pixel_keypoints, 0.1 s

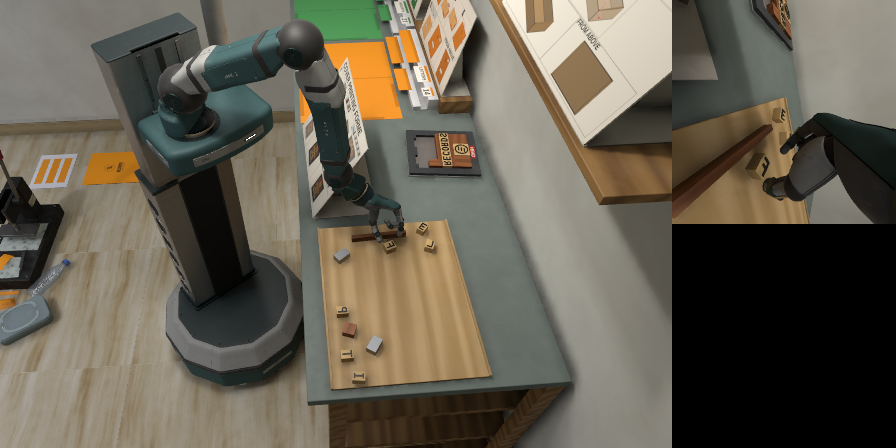R 147 30 1411, 18 92 34, 94 -26 21, 26, tips 15 18 125, 15 75 125, 6 44 74. Base. Camera 1172, 0 -63 -77

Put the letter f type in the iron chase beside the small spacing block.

R543460516546525510558519509t500500500m500500500 B500500500
